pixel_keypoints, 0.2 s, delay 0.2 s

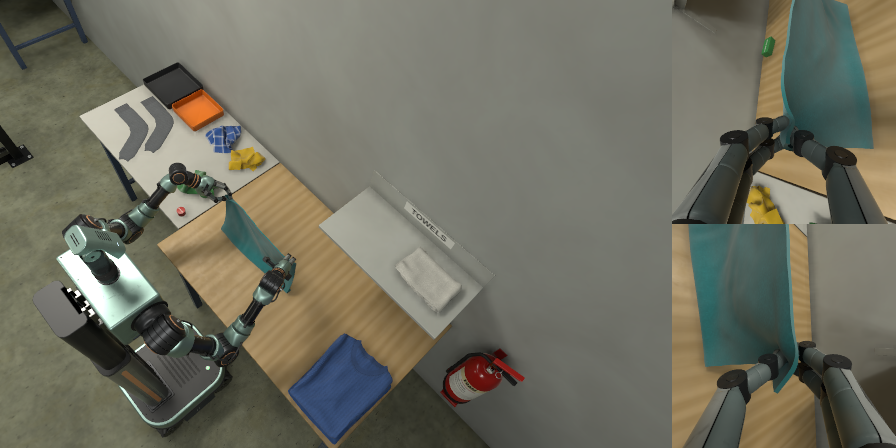R -193 152 1876, 16 -25 95, 58 -76 -30, 0, tips 0 -4 146, 12 6 147, -12 6 147. L -464 -120 1985, 72 35 61, -59 76 27, 0, tips 0 8 146, 12 -2 146, -12 0 146. Base. Camera 1944, 10 -50 -86

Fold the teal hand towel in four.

R435574474443561475445555475t500535474i500471482m500473483 L358442475382462476384457476t500467476i500525485m500525484 B500500500
